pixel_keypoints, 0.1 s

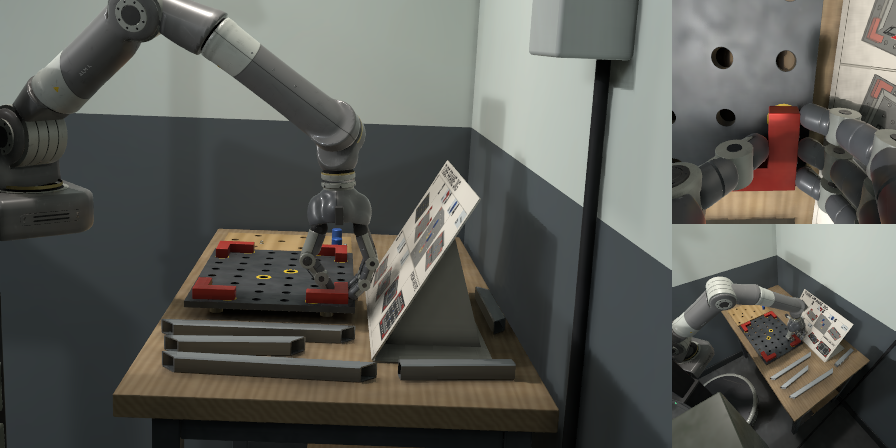R 10 107 1627, 3 98 20, 100 -3 -1, 22, tips 0 -24 175, 30 21 178, 0 21 178, -30 21 178. Base. Camera 483, 4 -98 -21

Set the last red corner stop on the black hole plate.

R503482499491580499517579499t500497500i500504500m500504500r500504500 B500500500
